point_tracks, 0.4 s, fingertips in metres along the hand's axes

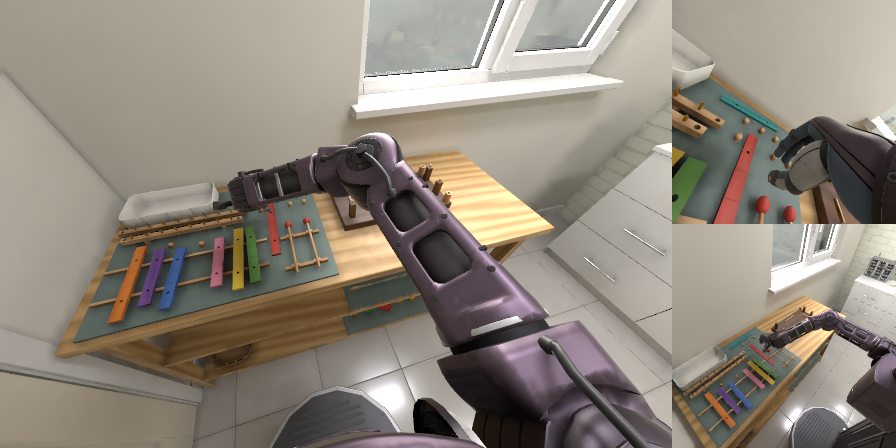R -193 -56 646, -1 50 87, -4 -87 49, 16, tips 13 25 105, 20 53 105, 5 54 105, -9 34 56, -18 33 50. Base. Head -13 47. Camera 551, 0 -68 -74
0: (255.4, 175.2, 0.542)
1: (267.3, 208.8, 0.637)
2: (268.6, 198.4, 0.655)
3 thumb: (0.013, 0.025, 0.105)
4 index: (0.020, 0.053, 0.105)
5 middle: (0.005, 0.054, 0.105)
6 ring: (-0.009, 0.034, 0.056)
7 little: (-0.018, 0.033, 0.050)
base: (0.000, 0.000, 0.000)
head: (-0.226, 0.824)

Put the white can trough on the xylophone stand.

0: (260.1, 179.7, 0.577)
1: (270.9, 209.9, 0.675)
2: (272.3, 199.9, 0.691)
4 index: (0.020, 0.054, 0.106)
6 ring: (-0.009, 0.034, 0.055)
head: (-0.225, 0.824)
